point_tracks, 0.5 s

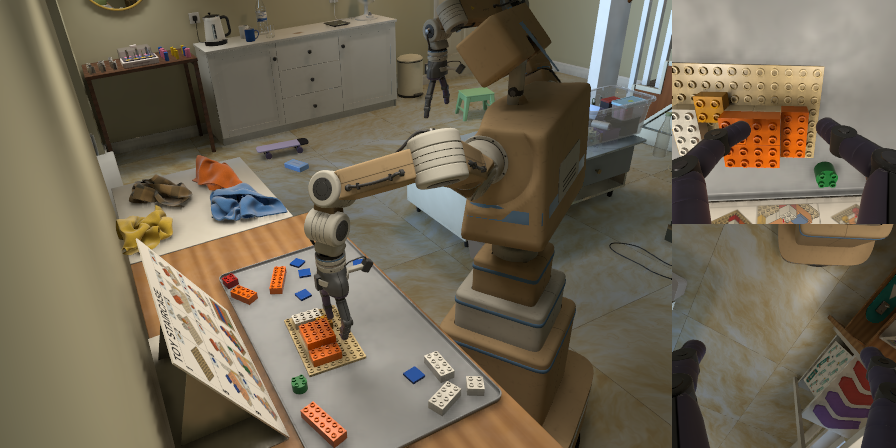R 321 -374 1691, 8 87 49, -57 45 -69, 126, tips 0 -74 146, 0 74 147. L 2 208 1112, 8 86 50, 41 43 -81, 55, tips 0 35 146, 0 -36 147. Base. Camera 814, -8 -86 -50
0: (436.4, 67.6, 1.632)
1: (445.6, 99.0, 1.741)
2: (425.7, 112.7, 1.640)
3: (0.000, -0.074, 0.146)
4: (0.000, 0.074, 0.147)
10: (331.3, 275.6, 1.052)
11: (343.6, 333.0, 1.082)
12: (328.8, 312.4, 1.142)
13: (0.000, 0.035, 0.146)
14: (0.000, -0.036, 0.147)
base: (0.000, 0.000, 0.000)

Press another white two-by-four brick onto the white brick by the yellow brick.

0: (436.7, 67.5, 1.631)
1: (445.8, 99.0, 1.741)
2: (425.9, 112.6, 1.640)
10: (387.1, 302.0, 0.984)
11: (400.8, 359.5, 1.019)
12: (378.2, 341.3, 1.068)
13: (0.000, 0.033, 0.146)
14: (0.000, -0.033, 0.146)
base: (0.000, 0.000, -0.001)
